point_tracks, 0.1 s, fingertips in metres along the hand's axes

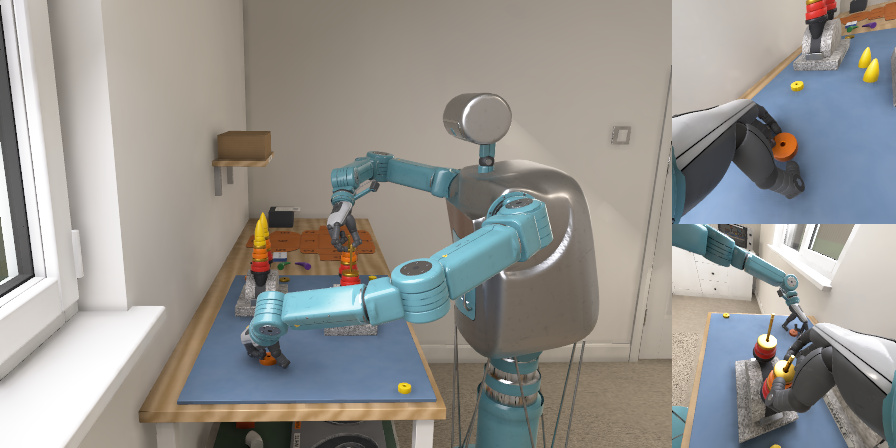R 38 72 1382, 33 94 -4, -61 18 -78, 17, tips 17 24 106, 18 67 108, 6 44 66. L -145 302 1167, 25 81 54, 79 14 -59, 33, tips 16 -14 109, 15 -79 109, 6 -43 74. Base. Camera 573, 1 -97 -23
0: (334.5, 207.4, 1.386)
1: (353.6, 249.2, 1.396)
2: (345.3, 252.3, 1.368)
3 thumb: (0.017, 0.024, 0.106)
4 index: (0.018, 0.067, 0.108)
5 middle: (0.006, 0.044, 0.066)
10: (250.9, 321.6, 1.102)
11: (278.0, 363.7, 1.151)
12: (260.8, 356.6, 1.182)
13 thumb: (0.016, -0.014, 0.109)
14 index: (0.015, -0.079, 0.109)
15 middle: (0.006, -0.043, 0.074)
base: (0.000, 0.000, 0.000)

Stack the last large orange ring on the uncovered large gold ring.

0: (334.5, 208.1, 1.387)
1: (353.4, 250.0, 1.396)
2: (345.5, 252.9, 1.369)
3 thumb: (0.016, 0.025, 0.106)
4 index: (0.018, 0.064, 0.107)
10: (251.0, 322.3, 1.103)
11: (278.1, 364.5, 1.151)
12: (260.8, 357.3, 1.182)
13 thumb: (0.015, -0.014, 0.109)
14 index: (0.015, -0.079, 0.110)
